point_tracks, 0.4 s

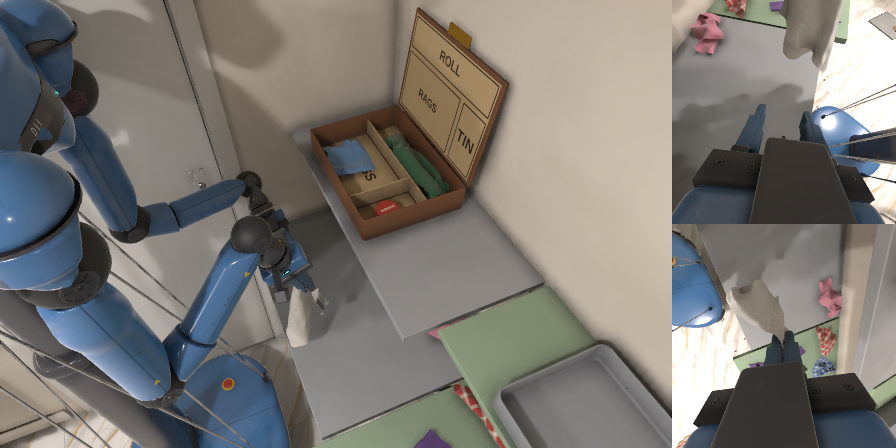R -65 132 1015, 40 49 78, 84 -53 -10, 6. L -139 88 1282, 46 88 4, -87 46 -19, 50. Base. Camera 1196, -5 -65 -75
0: (278.5, 259.4, 0.922)
1: (300.5, 285.8, 1.017)
2: (310.3, 279.8, 1.014)
10: (264.9, 216.4, 1.277)
11: (274.0, 260.6, 1.275)
12: (296.2, 248.7, 1.288)
base: (0.000, 0.000, 0.000)

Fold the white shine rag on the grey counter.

0: (278.5, 259.3, 0.922)
1: (301.6, 285.0, 1.017)
2: (309.2, 280.4, 1.015)
